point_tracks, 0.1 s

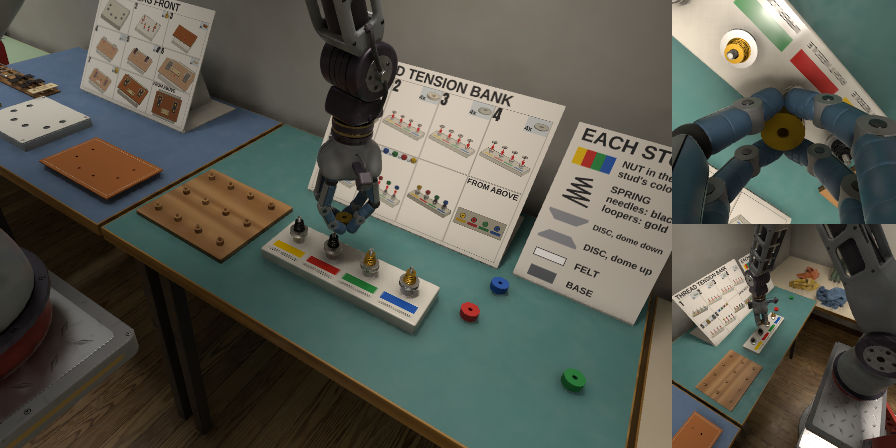R 13 -8 760, -7 79 61, -97 10 -23, 0, tips 19 -7 146, 18 8 145, -18 6 146, -18 -8 146. Base. Camera 575, 6 -78 -62
0: (349.0, 152.9, 0.686)
1: (348.7, 217.2, 0.762)
2: (336.8, 218.4, 0.758)
3: (0.019, -0.007, 0.146)
4: (0.018, 0.008, 0.145)
5: (-0.018, 0.006, 0.146)
6: (-0.018, -0.008, 0.146)
base: (0.000, 0.000, 0.000)

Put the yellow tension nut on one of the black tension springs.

0: (321.8, 143.8, 0.703)
1: (323.9, 207.2, 0.780)
2: (312.7, 209.4, 0.773)
3: (0.019, -0.004, 0.144)
4: (0.018, 0.004, 0.144)
5: (-0.018, 0.001, 0.143)
6: (-0.018, -0.003, 0.143)
